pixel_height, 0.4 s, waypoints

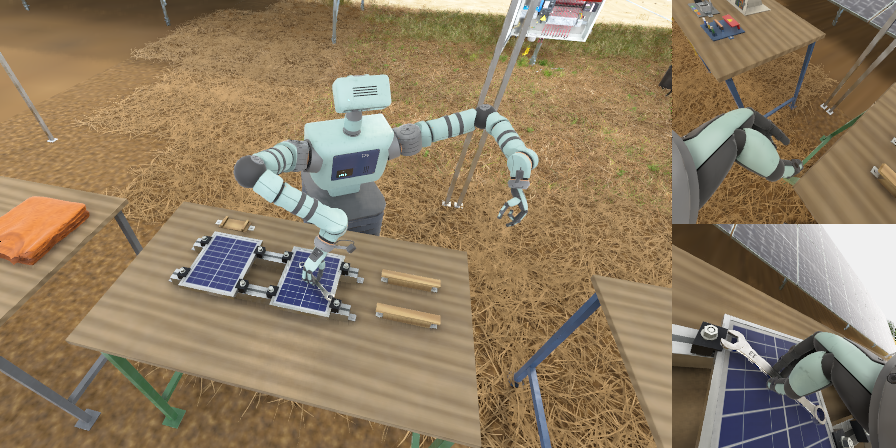R -43 880 646, 3 100 -8, -76 -3 -65, 10, tips 14 27 105, 18 49 106, 3 49 105. L 599 775 832, -64 68 -35, -75 -47 46, 15, tips 13 -20 104, 13 -59 105, 5 -37 62. Base. Camera 966, 2 70 72, 100 -3 0

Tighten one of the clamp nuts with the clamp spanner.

R315282077498502496490t500507498i500495499m500498499 L504219191t500500500i500500500m500500500 B500500500
